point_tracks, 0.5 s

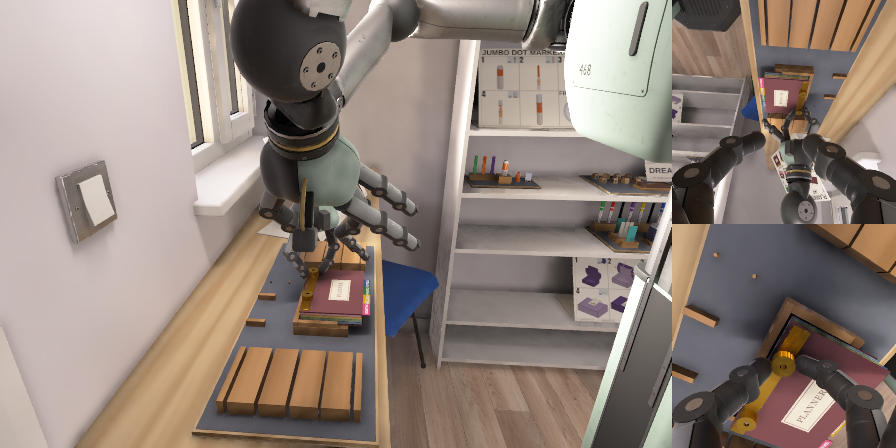R -43 85 785, -1 93 38, 88 -17 44, 18, tips 0 -19 145, 23 102 129, 0 16 147, -23 102 129. L -18 4 467, 6 54 84, -100 -3 9, 30, tips 0 25 145, 23 -103 129, 0 -23 146, -23 -102 129. Base. Camera 455, 0 -92 -38
0: (311.8, 208.4, 0.739)
1: (303.8, 269.0, 0.777)
2: (321.6, 264.7, 0.793)
3: (0.000, -0.019, 0.145)
4: (0.023, 0.102, 0.129)
5: (0.000, 0.016, 0.147)
6: (-0.023, 0.102, 0.129)
10: (307.4, 156.1, 0.366)
11: (297.7, 226.1, 0.469)
12: (340.9, 227.6, 0.465)
13: (0.000, 0.025, 0.145)
14: (0.023, -0.103, 0.129)
15: (0.000, -0.023, 0.146)
16: (-0.023, -0.102, 0.129)
base: (0.000, 0.000, 0.000)

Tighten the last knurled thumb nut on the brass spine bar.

0: (311.4, 208.5, 0.739)
1: (308.2, 265.4, 0.790)
2: (316.5, 268.2, 0.780)
3: (0.000, -0.002, 0.137)
4: (0.023, 0.095, 0.136)
5: (0.000, -0.010, 0.135)
6: (-0.023, 0.094, 0.136)
10: (307.3, 155.8, 0.366)
11: (297.7, 225.9, 0.469)
12: (341.0, 227.4, 0.465)
